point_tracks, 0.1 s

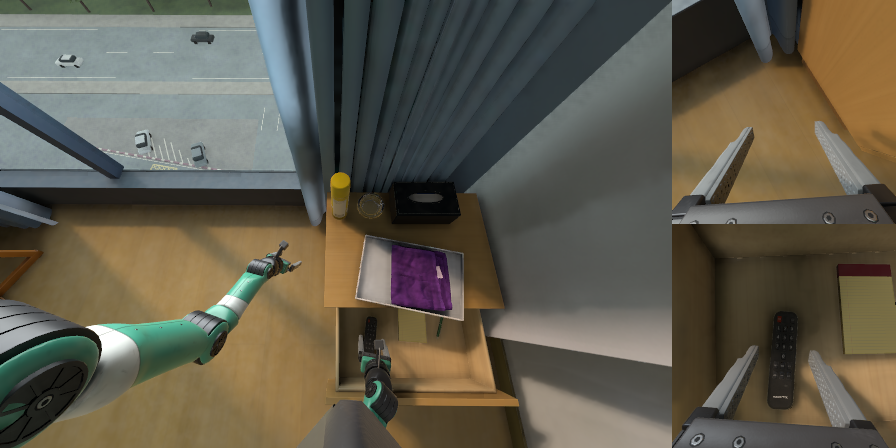R 123 402 769, 7 -6 100, 99 16 -6, 65. L -190 142 919, 17 0 99, 90 40 -15, 80. Base. Camera 925, 0 -36 -93
0: (374.5, 363.9, 0.650)
1: (358.5, 337.6, 0.772)
2: (383.3, 342.4, 0.767)
10: (276.2, 262.7, 0.801)
11: (299.3, 262.8, 0.911)
12: (278.1, 252.5, 0.927)
base: (0.000, 0.000, 0.000)

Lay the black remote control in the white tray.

0: (374.2, 363.8, 0.656)
1: (358.4, 337.9, 0.778)
2: (382.9, 342.4, 0.773)
10: (276.2, 262.7, 0.801)
11: (299.3, 262.8, 0.911)
12: (278.1, 252.4, 0.926)
